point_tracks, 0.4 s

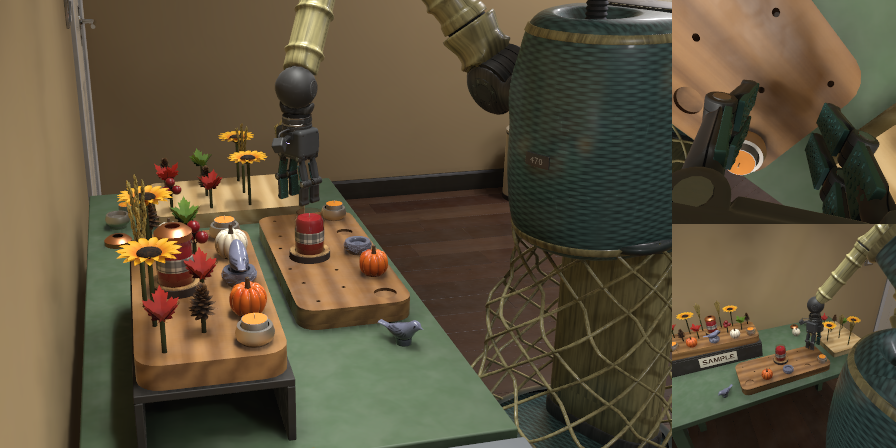R -81 -68 1977, 1 93 36, -69 -26 68, 55. Camera 746, 0 -94 -35
0: (296.4, 138.0, 1.934)
1: (309.2, 195.7, 1.952)
2: (286.5, 187.6, 2.003)

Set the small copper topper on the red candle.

0: (249.8, 141.1, 1.911)
1: (263.6, 199.8, 1.927)
2: (240.3, 190.8, 1.981)
